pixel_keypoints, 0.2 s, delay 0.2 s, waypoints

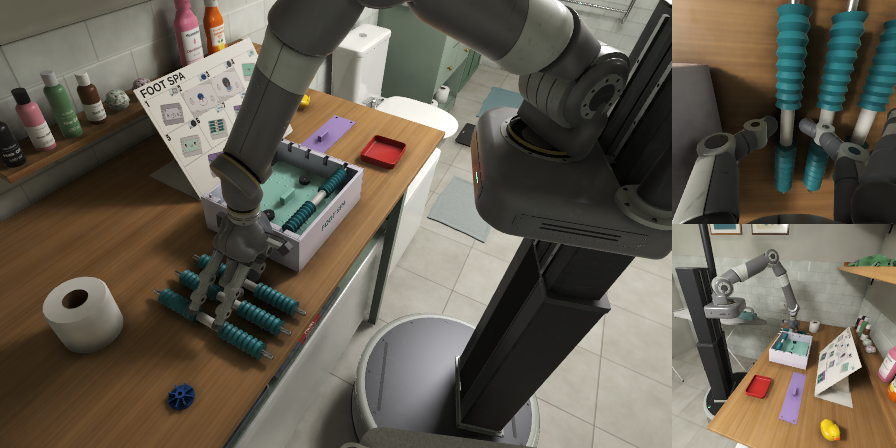R -187 118 881, -10 76 64, -48 53 -70, 28, tips 0 -21 174, 30 126 155, 0 31 178, -30 126 155. Base. Camera 731, 6 -72 -69

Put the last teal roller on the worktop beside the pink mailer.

R408511487419563491402587485t500494501i500498502m500496500r500498501 B500500500
